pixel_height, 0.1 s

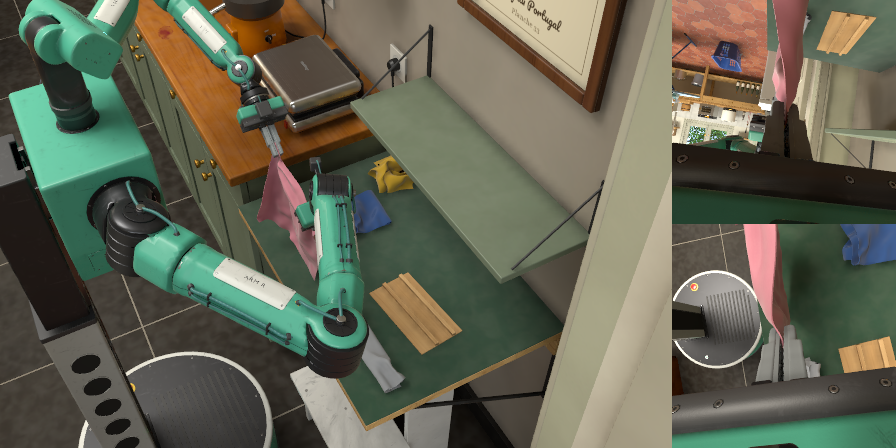R -109 1248 1189, -21 88 42, 90 0 45, 2. L -201 1181 1369, 35 57 -74, 90 2 44, 2. Base. Camera 1504, -4 72 69, 100 5 0

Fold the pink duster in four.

R315223263489500495498 L275155309493500496498 B500500500
